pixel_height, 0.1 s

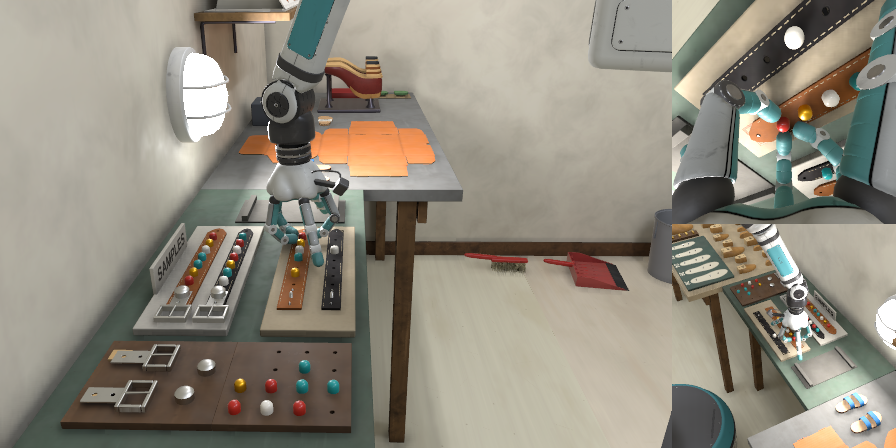R -64 431 921, 6 100 0, -100 6 3, 21, tips 0 -19 132, 112 -37 129, 11 15 132, -11 15 132, -112 -36 130. Base. Camera 437, 0 40 92, 100 1 0

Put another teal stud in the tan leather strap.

R301236012500500501499t500500500i501500499m500500500r501500500l499500499 B500500500
